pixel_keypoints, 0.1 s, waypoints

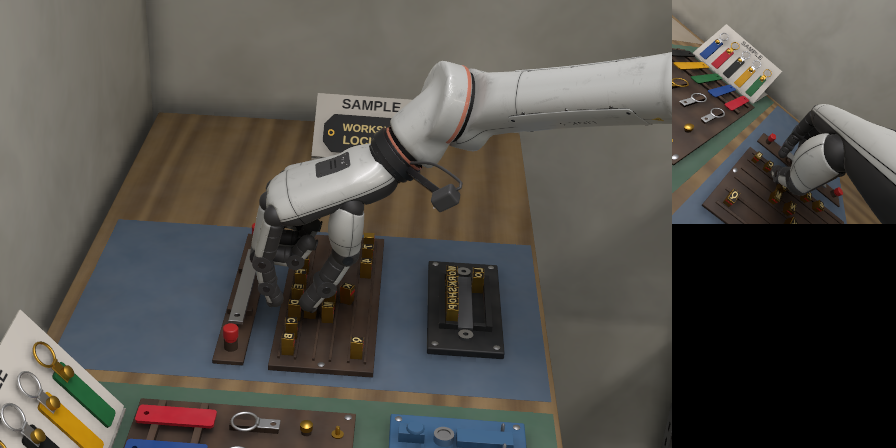R -50 81 1298, -20 85 49, -98 -15 -15, 6, tips 22 47 176, 22 86 178, 9 62 105, -14 57 94, -30 56 84. Base. Camera 799, 3 -86 -51

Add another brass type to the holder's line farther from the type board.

R476502504469635504443630504t500500500i500498500m500500500r500500500l500500499 B500500500
